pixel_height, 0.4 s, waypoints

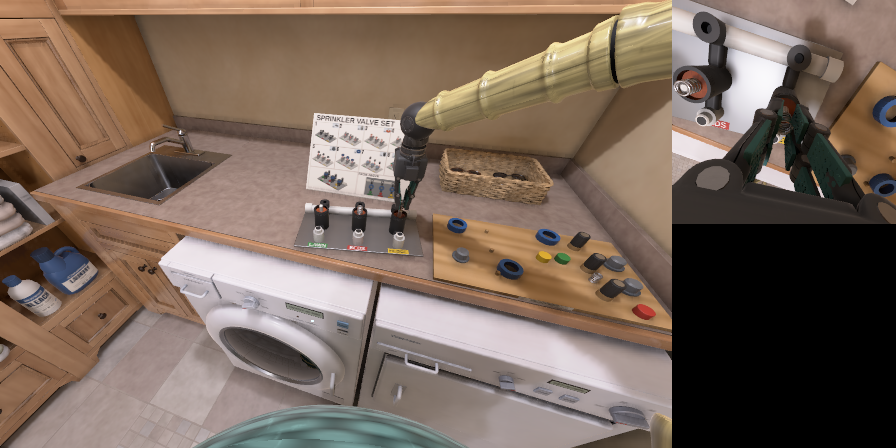R 200 425 613, 0 100 -1, 99 0 -11, 14. Base. Camera 558, 0 65 76, 100 0 0

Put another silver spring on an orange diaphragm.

R400206110500500500486
